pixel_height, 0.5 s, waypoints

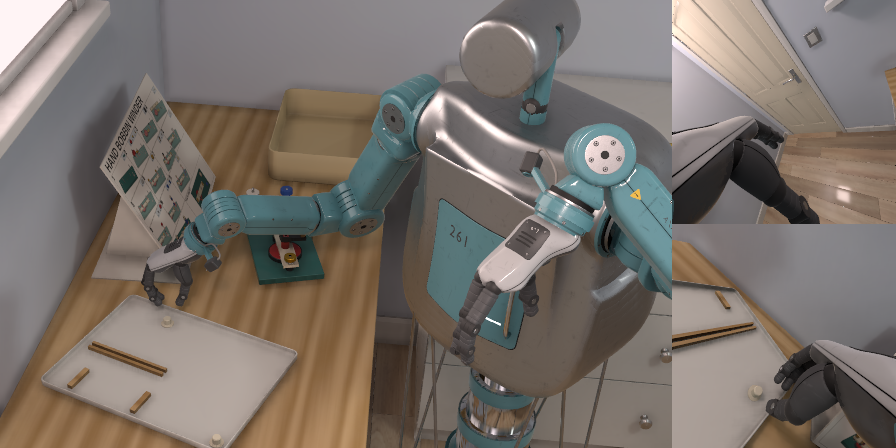R -262 1136 1442, 0 100 0, -99 0 14, 23, tips 15 28 124, 24 66 125, 7 66 126. L 215 684 839, 0 100 0, 76 0 65, 96, tips 15 12 123, 21 -106 124, 4 -106 125. Base. Camera 1188, 3 55 83, 100 -5 0

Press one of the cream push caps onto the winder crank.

R166311031501499500499t500500500i500500500m500500500 L496326504 B500500500
